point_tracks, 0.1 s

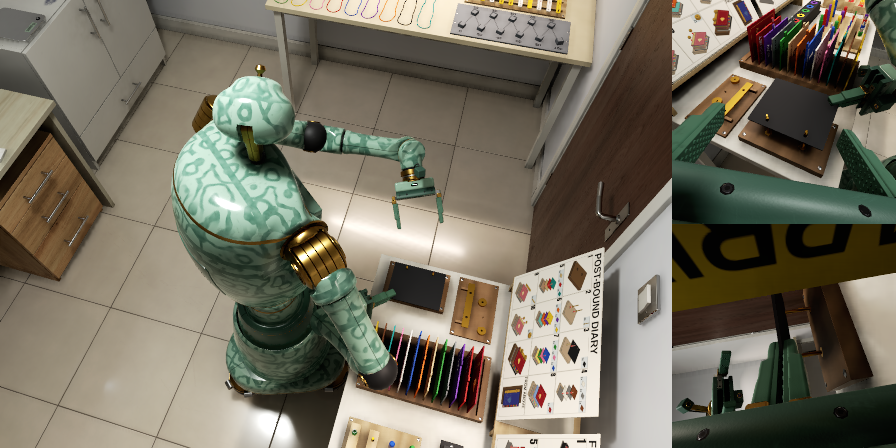R 161 206 1560, 90 -34 26, -1 59 81, 2. L 242 -6 1538, 14 99 -7, -98 15 14, 110. Base. Camera 1521, -2 -51 -86
0: (353.4, 309.4, 1.528)
1: (390.3, 291.6, 1.551)
2: (389.6, 295.2, 1.569)
10: (412.8, 180.2, 1.547)
11: (396.5, 224.3, 1.547)
12: (441.6, 217.7, 1.529)
base: (0.000, 0.000, 0.000)

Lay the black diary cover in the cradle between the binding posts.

0: (353.4, 309.2, 1.531)
1: (390.1, 292.1, 1.558)
2: (389.4, 295.7, 1.574)
10: (412.9, 180.2, 1.547)
11: (396.5, 224.3, 1.548)
12: (441.7, 217.8, 1.529)
